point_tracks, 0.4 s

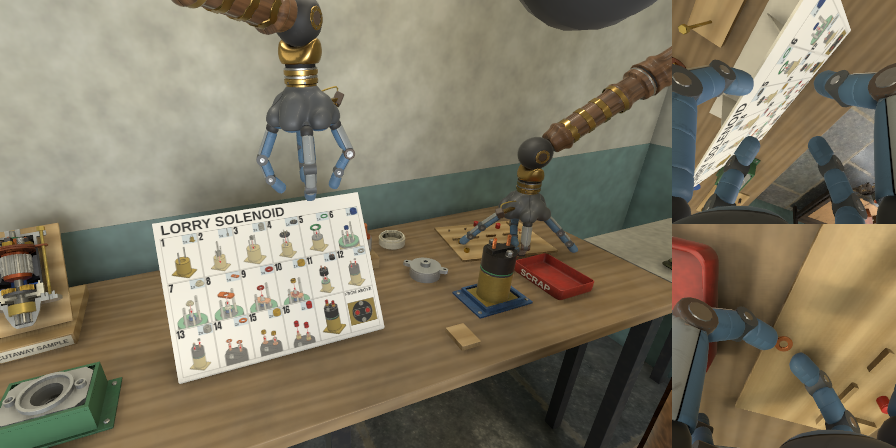R 517 74 1100, 3 90 43, 21 -43 88, 24, tips 0 -22 163, 146 0 158, 0 22 163, -146 0 158. L -56 -82 751, 2 90 43, 99 -9 13, 83, tips 0 51 179, 52 0 179, 0 -51 178, -52 0 179. Base. Camera 569, -3 -90 -43
0: (522.6, 210.4, 1.049)
1: (516.6, 252.5, 1.081)
2: (513.4, 245.1, 1.120)
3: (0.000, -0.022, 0.163)
4: (0.146, 0.000, 0.158)
5: (0.000, 0.022, 0.163)
6: (-0.146, 0.000, 0.158)
10: (302.6, 118.8, 0.700)
11: (332.3, 179.2, 0.758)
12: (279.9, 183.2, 0.744)
13: (0.000, 0.051, 0.179)
14: (0.052, 0.000, 0.179)
15: (0.000, -0.051, 0.178)
16: (-0.052, 0.000, 0.179)
base: (0.000, 0.000, 0.000)

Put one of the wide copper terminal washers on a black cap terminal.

0: (522.1, 212.3, 1.051)
1: (516.0, 254.0, 1.084)
2: (513.0, 247.0, 1.121)
3: (0.000, -0.020, 0.163)
5: (0.000, 0.019, 0.162)
10: (302.3, 119.1, 0.700)
11: (332.1, 179.5, 0.758)
12: (279.6, 183.5, 0.745)
14: (0.051, 0.000, 0.179)
